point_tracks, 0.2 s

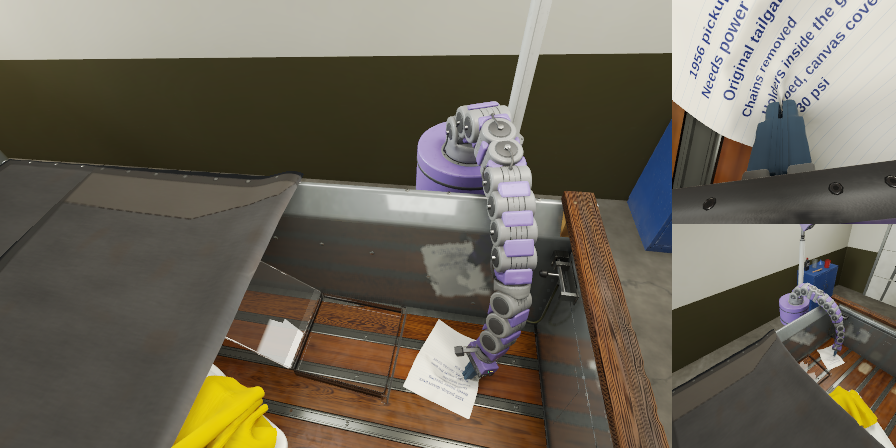R 429 487 1284, -19 74 64, -23 -67 71, 2. Base. Camera 1309, -11 -70 -71
0: (483.3, 353.7, 1.206)
1: (468.9, 376.5, 1.276)
2: (465.8, 370.2, 1.291)
base: (0.000, 0.000, 0.000)

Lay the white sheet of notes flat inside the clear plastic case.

0: (482.8, 353.8, 1.208)
1: (468.4, 376.2, 1.279)
2: (465.5, 370.3, 1.293)
